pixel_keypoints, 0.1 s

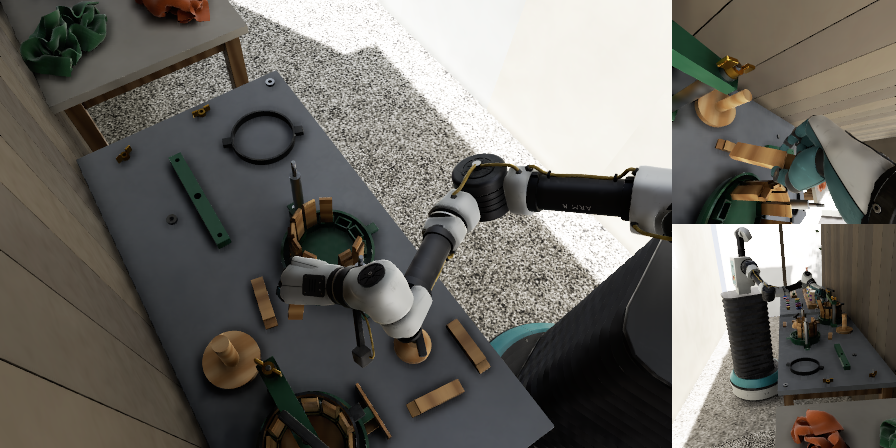R -66 114 930, -15 4 99, -99 -5 -15, 12, tips 15 28 124, 15 66 125, 6 45 63, -10 42 56, -22 42 51. Base. Camera 1104, -1 -48 -87

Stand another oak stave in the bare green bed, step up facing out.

R470599522471586519461585521t501513497i502488496m500500500r500500500l500500500
